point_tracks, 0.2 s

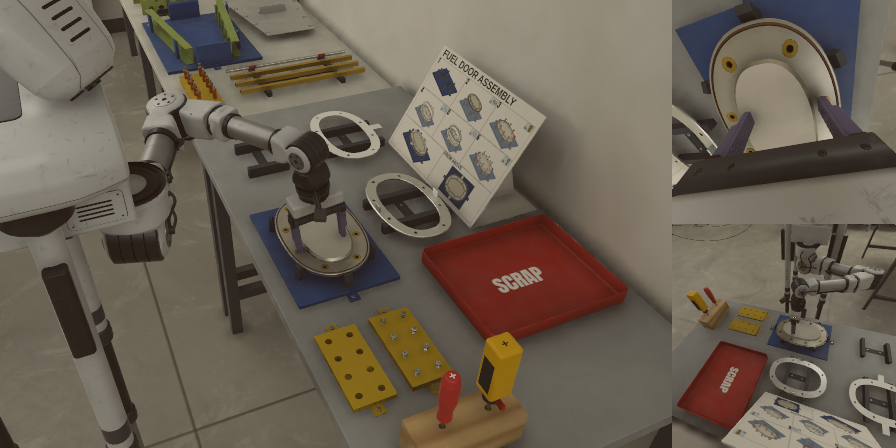R -32 30 1380, 10 75 65, -91 34 -25, 89. Base. Camera 1788, 1 -79 -62
0: (313.1, 193.5, 1.302)
1: (343.0, 228.6, 1.394)
2: (296.3, 246.0, 1.367)
base: (0.000, 0.000, 0.000)

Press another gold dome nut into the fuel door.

0: (313.5, 199.0, 1.310)
1: (343.5, 233.4, 1.402)
2: (296.9, 251.0, 1.375)
